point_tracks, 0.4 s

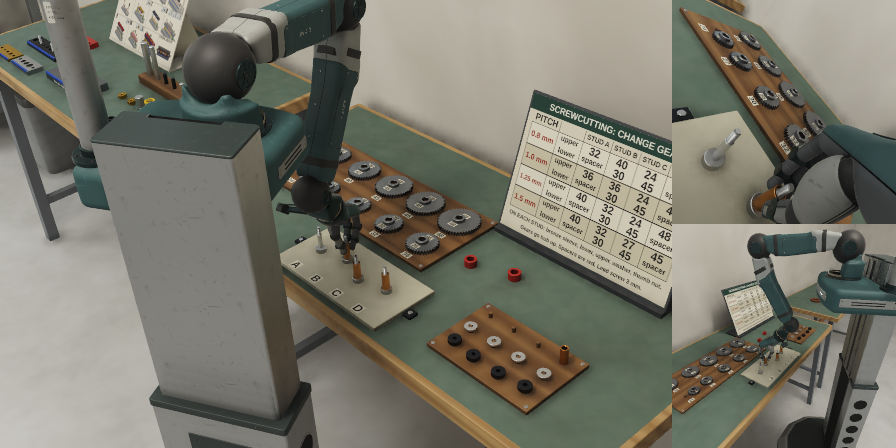R 23 46 1942, 11 81 58, 54 -53 65, 7, tips 16 35 124, 23 58 125, 7 55 125. Base. Camera 1173, -9 -82 -56
0: (339.9, 198.1, 1.873)
1: (342.4, 247.8, 1.933)
2: (349.0, 241.0, 1.951)
3: (0.016, 0.035, 0.124)
4: (0.023, 0.058, 0.125)
5: (0.007, 0.055, 0.125)
base: (0.000, 0.000, 0.000)

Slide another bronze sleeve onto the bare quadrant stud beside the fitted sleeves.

0: (340.1, 198.2, 1.873)
1: (342.7, 247.7, 1.934)
2: (348.8, 241.4, 1.950)
3: (0.015, 0.034, 0.124)
4: (0.024, 0.058, 0.125)
5: (0.007, 0.056, 0.125)
